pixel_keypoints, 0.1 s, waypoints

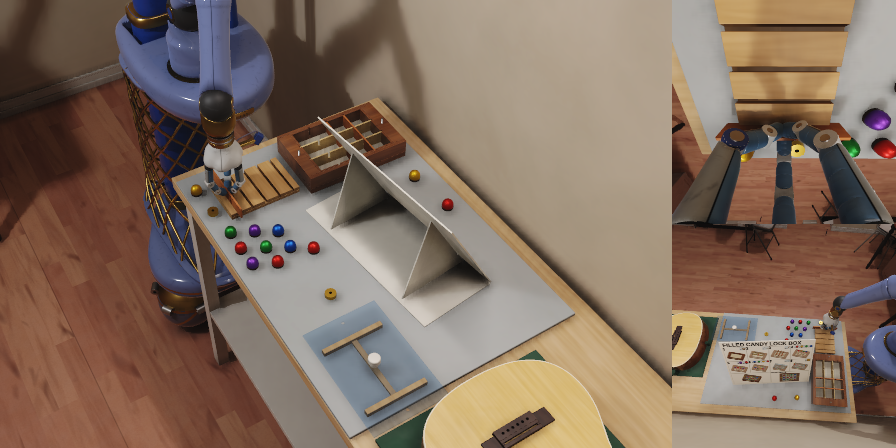R -253 -83 1969, 0 68 74, 2 74 -68, 0, tips 0 -7 145, 5 1 145, -9 5 147. Base. Camera 1441, 0 -68 -73

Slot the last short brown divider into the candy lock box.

R384372487391419492389441482t500523484i472486474m532481472 B500500500
